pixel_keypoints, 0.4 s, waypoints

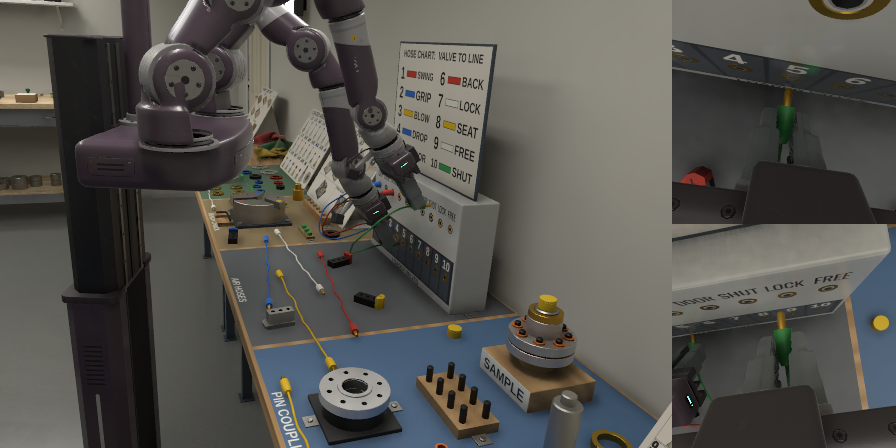R 170 -50 1172, 48 76 44, 33 31 -89, 14. L 127 42 1375, 44 79 42, 31 31 -90, 14. Base. Camera 550, 4 -95 -31

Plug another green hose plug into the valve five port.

R554395500575461495581466505 L535465501555525505552521497 B500500500
